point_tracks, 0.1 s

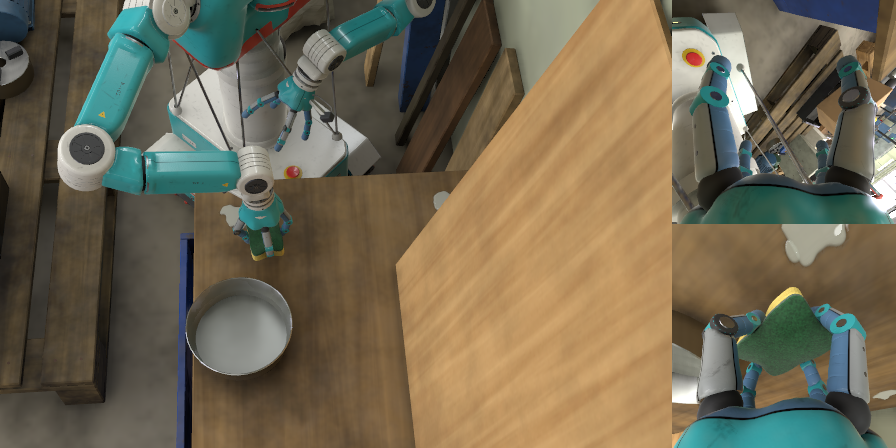R -138 21 1878, 5 54 84, 98 -20 8, 48, tips 0 -35 124, 39 0 124, 0 27 125, -39 0 124. L -131 -217 2079, -50 65 57, 11 71 -70, 126, tips 0 73 123, 73 0 123, 0 -73 123, -73 0 123. Camera 2245, 1 -50 -86
0: (258.2, 199.4, 1.777)
1: (248.2, 237.1, 1.875)
2: (282.2, 230.0, 1.881)
3: (0.000, -0.035, 0.124)
4: (0.039, 0.000, 0.124)
5: (0.000, 0.027, 0.125)
6: (-0.039, 0.000, 0.124)
10: (301.8, 83.9, 2.010)
11: (277.8, 145.6, 2.028)
12: (273.0, 103.3, 2.130)
13: (0.000, 0.073, 0.123)
14: (0.073, 0.000, 0.123)
15: (0.000, -0.073, 0.123)
16: (-0.073, 0.000, 0.123)

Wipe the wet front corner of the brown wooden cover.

0: (243.7, 190.8, 1.789)
1: (238.2, 228.0, 1.888)
2: (264.7, 222.6, 1.892)
3: (0.000, -0.030, 0.123)
4: (0.031, 0.000, 0.123)
5: (0.000, 0.022, 0.123)
6: (-0.031, 0.000, 0.123)
10: (301.7, 83.7, 2.010)
11: (277.7, 145.5, 2.028)
12: (273.0, 103.2, 2.130)
